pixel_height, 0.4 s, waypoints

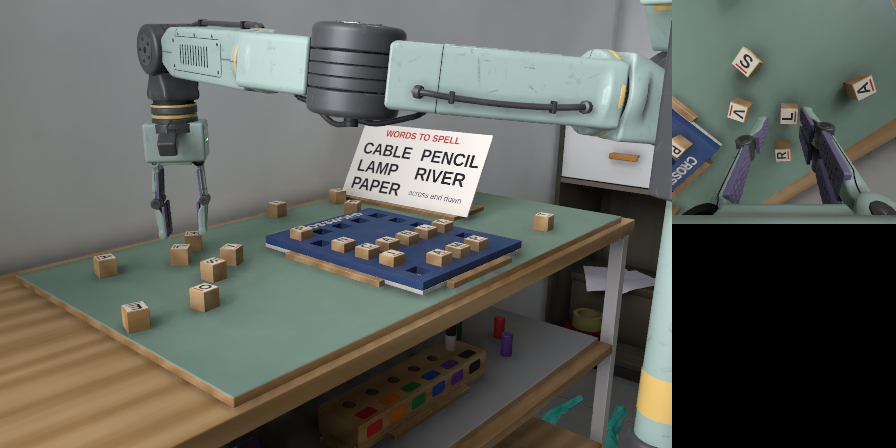R -225 261 962, 1 100 0, -100 1 -6, 40. Base. Camera 335, 0 27 96, 100 1 0

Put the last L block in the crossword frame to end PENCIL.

R177224072499504502500 B500500500
